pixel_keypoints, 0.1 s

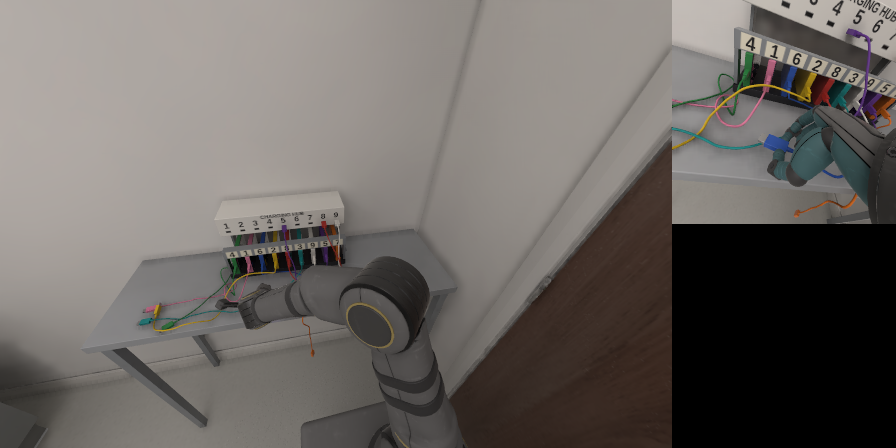R -237 239 665, -43 68 60, 20 -58 79, 5, tips 15 26 90, 15 50 92, 5 38 53. Base. Camera 1483, 0 -81 -59

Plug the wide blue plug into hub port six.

R439576482427610495430604484t500505498i502493497m500500500 B500500500
